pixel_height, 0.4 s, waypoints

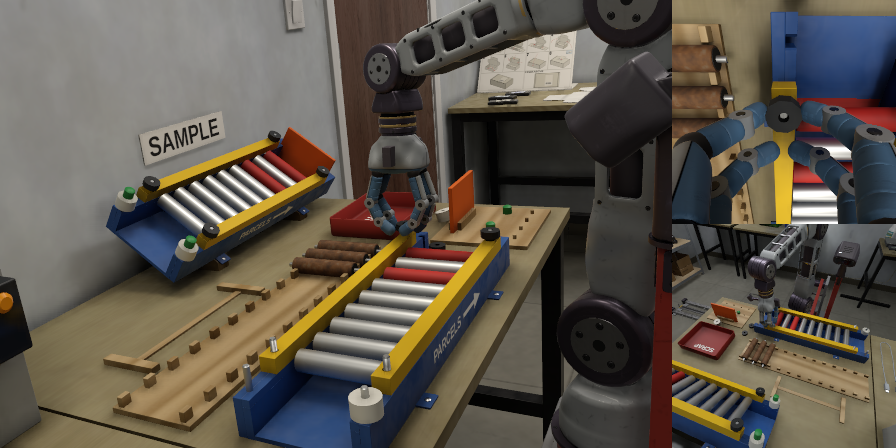R 72 343 1044, -5 100 -9, 90 0 -43, 24, tips 18 -20 147, 18 20 147, -18 11 144, -18 -12 144. Camera 434, -3 30 95, 99 10 0

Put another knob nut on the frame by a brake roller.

R407224091501432500503t500498499i500502500m500501500r500499500
